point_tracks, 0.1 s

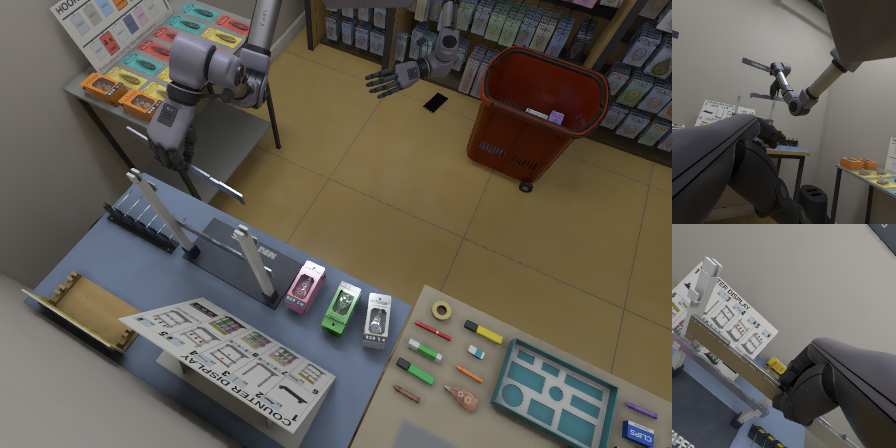R -329 -132 879, -11 55 83, -43 72 -54, 0, tips 16 39 123, 21 54 126, 5 54 125, -11 53 120, -30 56 109. L 129 -477 1320, -87 10 47, 39 -44 81, 96, tips 15 12 123, 26 -105 124, 5 -106 125, -16 -106 122, -40 -102 103. Base. Camera 1072, -1 -48 -88
0: (171.2, 120.6, 0.779)
1: (186.5, 159.4, 0.884)
2: (180.7, 165.4, 0.874)
3: (0.016, 0.039, 0.123)
4: (0.021, 0.054, 0.126)
5: (0.005, 0.054, 0.125)
6: (-0.011, 0.053, 0.120)
7: (-0.030, 0.056, 0.109)
10: (409.8, 66.8, 1.263)
11: (379.8, 74.6, 1.367)
12: (368.8, 79.9, 1.273)
13: (0.015, 0.012, 0.123)
14: (0.026, -0.105, 0.124)
15: (0.005, -0.106, 0.125)
16: (-0.016, -0.106, 0.122)
17: (-0.040, -0.102, 0.103)
base: (0.000, 0.000, 0.000)

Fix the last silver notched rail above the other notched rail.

0: (185.1, 123.2, 0.755)
1: (200.3, 164.7, 0.858)
2: (194.2, 170.9, 0.846)
3: (0.021, 0.072, 0.105)
4: (0.019, 0.032, 0.115)
5: (0.005, 0.046, 0.121)
6: (-0.011, 0.051, 0.119)
7: (-0.030, 0.055, 0.109)
10: (409.8, 66.8, 1.263)
11: (379.8, 74.7, 1.367)
12: (368.8, 80.0, 1.273)
